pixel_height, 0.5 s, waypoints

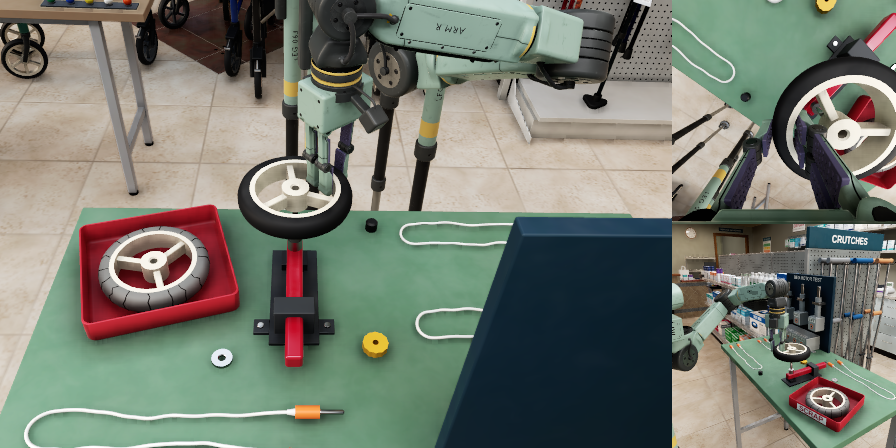R 21 519 666, 0 100 0, -75 0 -66, 27. Camera 670, 4 68 73, 100 -6 0

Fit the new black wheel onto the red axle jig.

R329188121500500500491
